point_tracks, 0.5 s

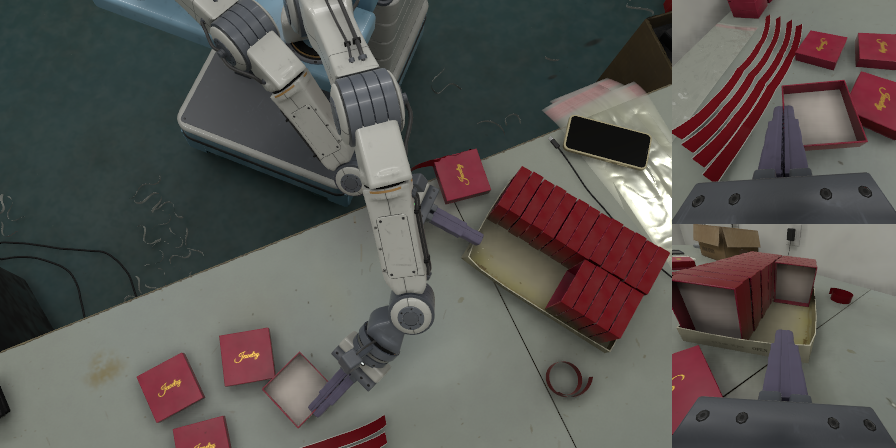R 248 24 1098, 88 47 9, -44 86 -25, 0. L -28 296 995, -57 72 39, -70 -68 22, 1. Camera 1096, -1 -28 -96
0: (415.5, 204.7, 1.088)
1: (475.9, 231.5, 1.101)
2: (471.6, 241.3, 1.096)
10: (361.4, 358.4, 0.948)
11: (313.2, 400.8, 0.997)
12: (322.2, 410.3, 0.993)

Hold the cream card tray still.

0: (415.0, 205.5, 1.091)
1: (475.0, 232.3, 1.105)
2: (470.8, 242.0, 1.100)
10: (373.0, 354.5, 0.932)
11: (329.6, 399.7, 0.986)
12: (338.1, 409.0, 0.980)
